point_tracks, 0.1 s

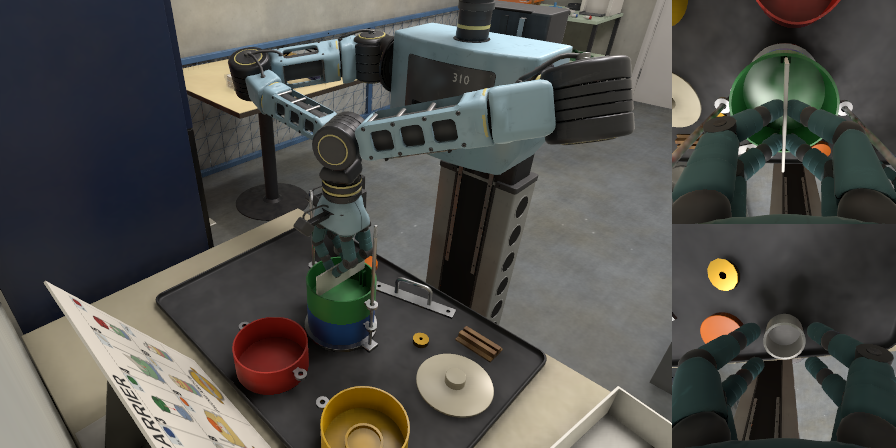R 16 19 1026, 0 84 55, -62 -43 66, 40, tips 19 -28 131, 19 28 131, -19 29 131, -19 -28 131. L 10 66 785, 1 83 56, -70 -39 60, 0, tips 19 8 129, 19 -6 129, -19 -7 130, -19 7 130. Base. Camera 629, 0 -84 -55
0: (342.9, 182.9, 0.961)
1: (351.5, 237.9, 1.006)
2: (333.9, 225.7, 1.046)
3: (0.019, -0.028, 0.131)
4: (0.019, 0.028, 0.131)
5: (-0.019, 0.029, 0.131)
6: (-0.019, -0.028, 0.131)
10: (341.0, 201.0, 0.719)
11: (336.8, 260.2, 0.791)
12: (345.3, 265.5, 0.779)
13: (0.019, 0.008, 0.129)
14: (0.019, -0.006, 0.129)
15: (-0.019, -0.007, 0.130)
16: (-0.019, 0.007, 0.130)
base: (0.000, 0.000, 0.000)

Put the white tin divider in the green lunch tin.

0: (342.9, 182.9, 0.961)
1: (351.6, 237.9, 1.006)
2: (333.8, 225.6, 1.046)
4: (0.019, 0.029, 0.131)
5: (-0.019, 0.030, 0.131)
6: (-0.019, -0.029, 0.131)
10: (341.2, 206.8, 0.725)
11: (336.9, 265.0, 0.797)
12: (345.4, 270.4, 0.785)
13: (0.019, 0.000, 0.125)
14: (0.019, 0.007, 0.122)
15: (-0.019, 0.010, 0.120)
16: (-0.019, -0.010, 0.121)
